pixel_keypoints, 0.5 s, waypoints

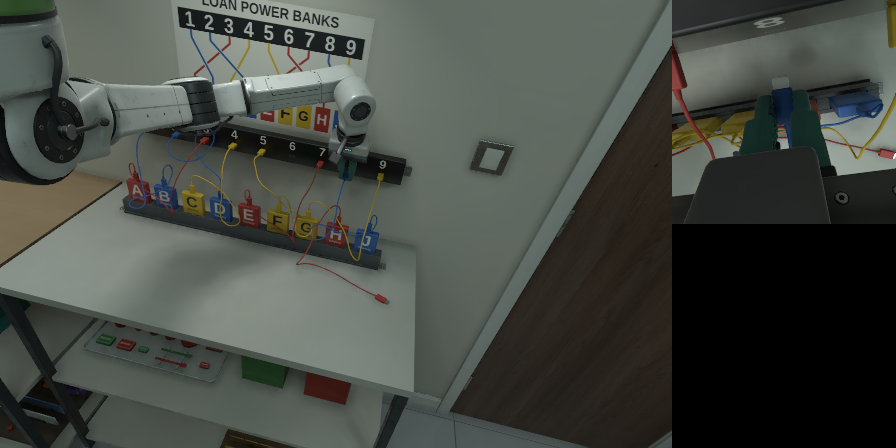R 28 -133 956, -6 57 82, 97 23 -9, 15. Base. Camera 1549, 13 -81 -58

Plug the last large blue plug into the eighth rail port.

R515368512507419510514421512
